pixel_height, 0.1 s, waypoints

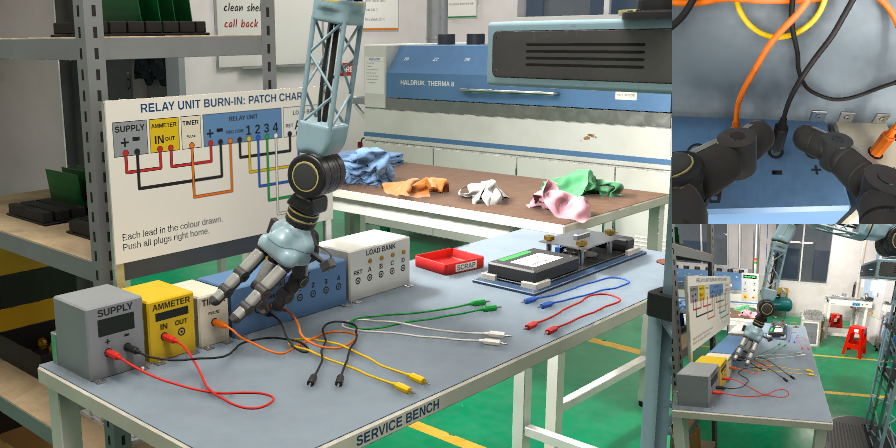R -130 502 1635, -33 93 18, -65 -9 -75, 14, tips 0 -20 176, 30 122 159, 0 17 178, -30 122 159. Base. Camera 571, 0 21 98, 100 1 0

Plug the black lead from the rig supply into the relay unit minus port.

R271305062500500500501t500499500i500503497m500500500r500502498 B500500500
